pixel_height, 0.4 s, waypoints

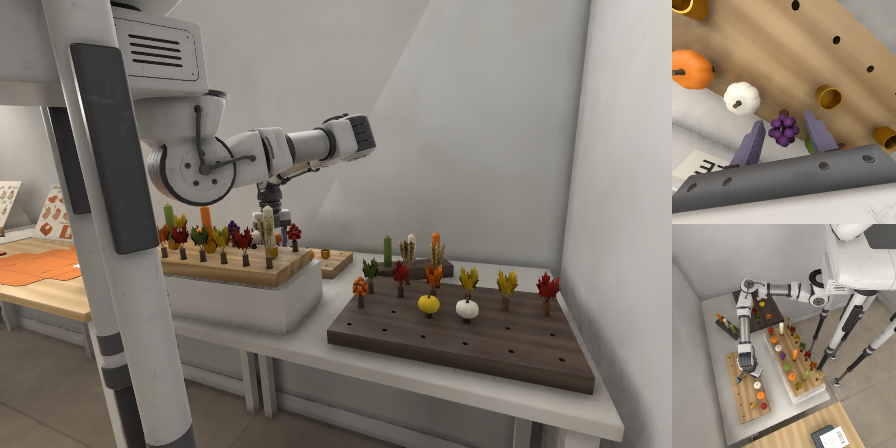R -210 312 1017, -1 100 0, 93 1 38, 54. Base. Camera 382, -1 23 97, 100 5 0

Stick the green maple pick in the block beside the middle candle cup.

R274235112
